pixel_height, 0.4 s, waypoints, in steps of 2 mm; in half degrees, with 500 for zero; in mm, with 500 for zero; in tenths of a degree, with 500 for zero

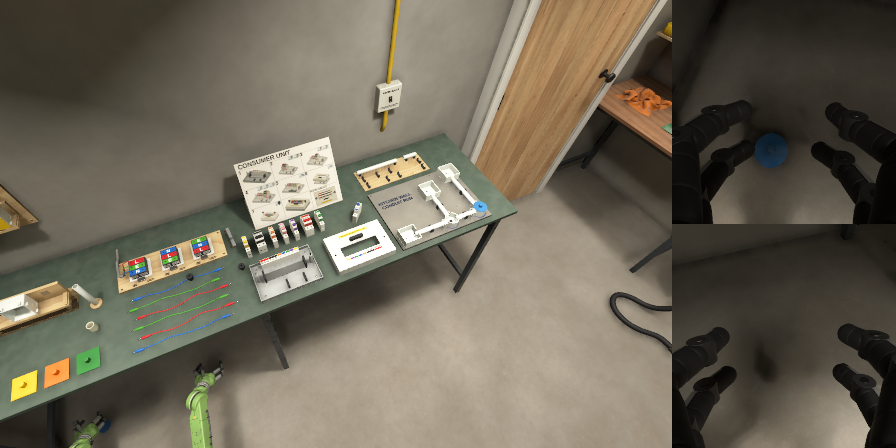R -656 1932 529, -10 65 76, 99 0 13, 84, tips 18 -50 147, 18 50 147, -18 50 147, -18 -50 147. L -1201 1988 293, -39 70 60, 84 0 55, 57, tips 18 40 147, 18 -33 147, -18 -33 147, -18 32 147. Base. Camera 2161, -1 80 60, 100 1 0

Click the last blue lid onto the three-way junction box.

Rt500500500i500500500m500500500r500500500 L093421069495499497473t500486500i500512500m500512500r500489499
